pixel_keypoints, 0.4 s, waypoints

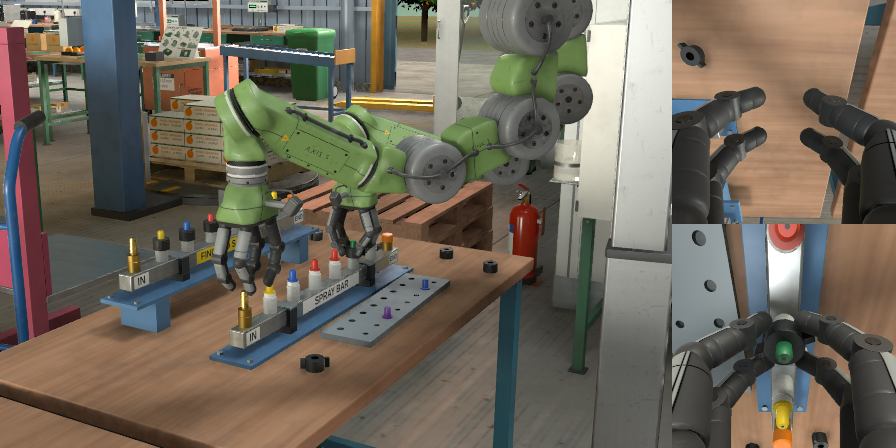R 36 50 1904, 0 97 26, -88 -12 45, 16, tips 19 -16 147, 18 16 147, -18 16 147, -18 -16 147. L -130 83 1367, 0 97 26, -50 22 -84, 28, tips 18 22 147, 18 -22 146, -18 -22 147, -18 22 147. Base. Camera 633, 0 -97 -26

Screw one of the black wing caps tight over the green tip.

R517439497523523500510522495t500500499i500501499m500499500r500499500 L411465500403589498423575501t500501500i500501500m500500499r500500499 B500500500
